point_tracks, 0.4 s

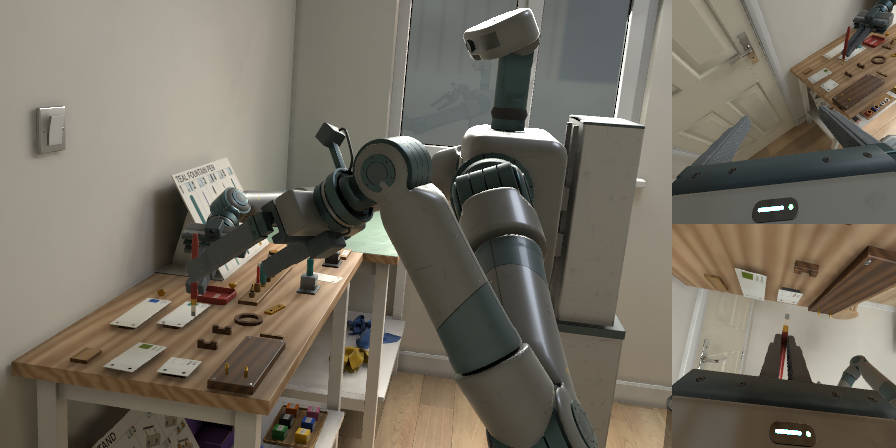R -269 119 1378, -14 60 -78, 99 9 -10, 11. L -127 56 916, -73 45 51, 58 2 81, 128. Base. Camera 1349, 7 -97 -22
0: (212.3, 245.5, 1.472)
1: (187.3, 283.9, 1.380)
2: (203.1, 285.5, 1.377)
10: (302.5, 225.0, 0.854)
11: (273.4, 265.0, 0.976)
12: (193.0, 268.7, 0.855)
base: (0.000, 0.000, 0.000)

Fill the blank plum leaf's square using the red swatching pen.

0: (202.8, 273.8, 1.434)
1: (179.4, 315.5, 1.341)
2: (189.8, 316.6, 1.339)
10: (302.7, 225.0, 0.854)
11: (273.5, 264.8, 0.976)
12: (193.2, 268.4, 0.855)
